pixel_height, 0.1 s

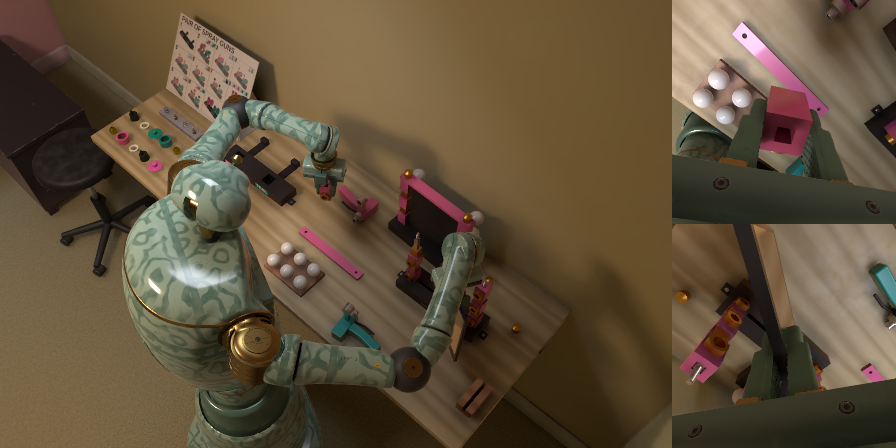R 239 1370 768, 0 100 0, -97 0 -25, 7. L -76 1379 1121, -1 100 0, 98 1 -22, 30. Base. Camera 1641, -3 81 59, 100 3 0

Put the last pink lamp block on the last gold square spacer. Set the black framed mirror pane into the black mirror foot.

R451296273501500500493 L341194275500512499490 B500500500
